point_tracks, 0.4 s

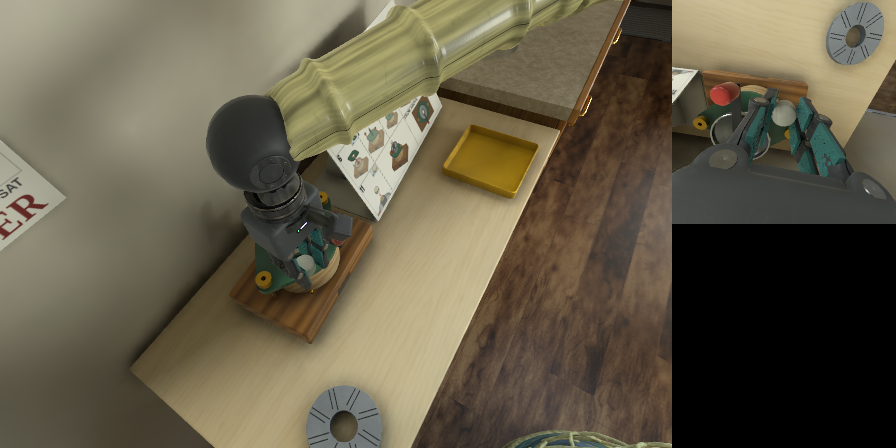R -47 55 527, 12 56 82, -62 69 -38, 27. Camera 675, -12 -57 -82
0: (283.1, 213.3, 0.429)
1: (313.1, 249.6, 0.536)
2: (291.7, 273.5, 0.519)

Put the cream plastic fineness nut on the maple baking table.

0: (314.6, 271.9, 0.479)
1: (337.4, 298.3, 0.583)
2: (315.7, 313.7, 0.573)
